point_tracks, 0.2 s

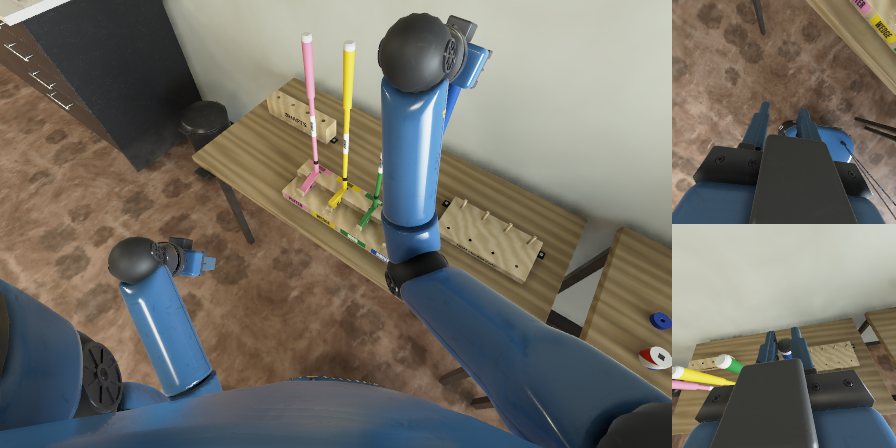R 202 -260 523, 53 -36 77, 80 51 -31, 21. L -308 86 749, 5 13 99, 99 10 -6, 40. Base. Camera 872, 0 -52 -85
0: (441.8, 56.3, 0.430)
1: (451.2, 53.8, 0.529)
2: (475.4, 63.1, 0.516)
10: (170.5, 260.1, 0.630)
11: (211.9, 262.5, 0.747)
12: (186.2, 259.7, 0.751)
base: (0.000, 0.000, 0.000)

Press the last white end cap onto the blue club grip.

0: (440.0, 61.6, 0.439)
1: (455.2, 61.6, 0.535)
2: (466.6, 66.1, 0.529)
10: (170.5, 260.2, 0.630)
11: (211.9, 262.5, 0.747)
12: (186.2, 259.8, 0.750)
